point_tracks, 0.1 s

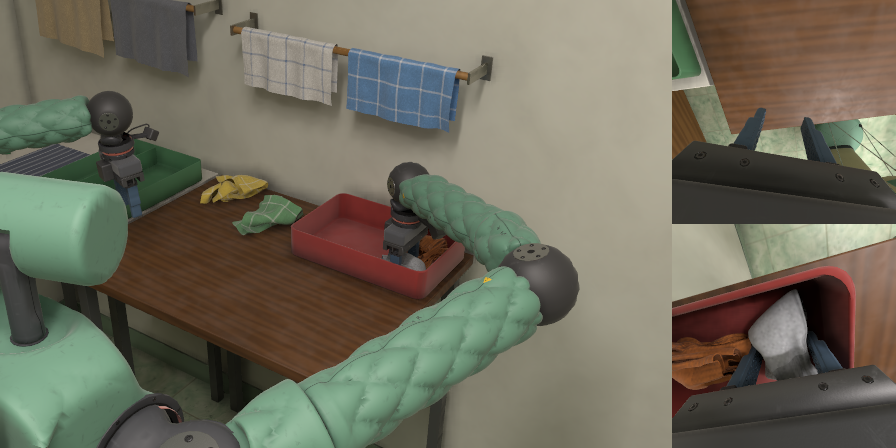R 145 101 1653, -1 88 48, -56 39 -73, 60. L -432 -39 1615, 5 85 53, 59 40 -70, 50. Camera 903, 2 -88 -48
0: (405.9, 221.0, 1.595)
1: (411.8, 262.1, 1.682)
2: (393.3, 278.4, 1.623)
10: (117.7, 153.1, 1.552)
11: (136.0, 210.9, 1.591)
12: (122.4, 198.1, 1.640)

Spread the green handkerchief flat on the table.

0: (406.3, 216.7, 1.590)
1: (412.2, 258.0, 1.677)
2: (393.6, 274.3, 1.618)
10: (117.6, 153.1, 1.552)
11: (136.0, 210.9, 1.590)
12: (122.3, 198.1, 1.640)
